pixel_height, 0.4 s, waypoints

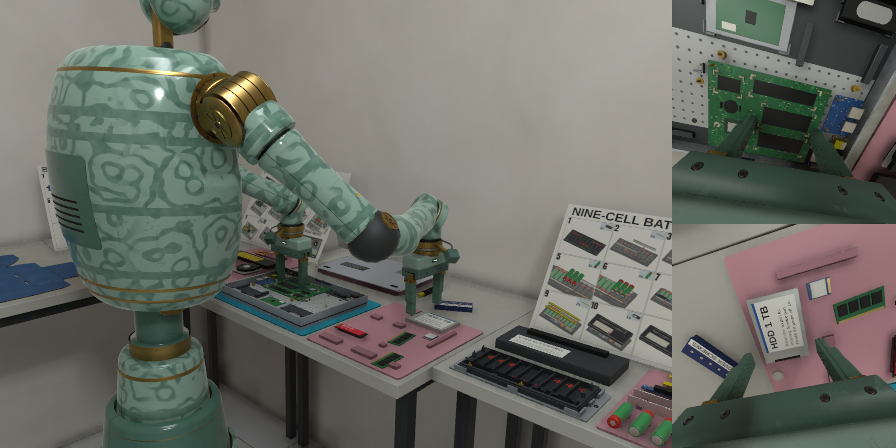R 204 462 1212, 1 100 -1, -72 0 -69, 84. L -112 478 1416, 0 100 0, -70 0 71, 75. Base. Camera 506, 0 22 97, 100 -1 0

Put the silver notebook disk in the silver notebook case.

R423313021500500500491 L281263063500500500500
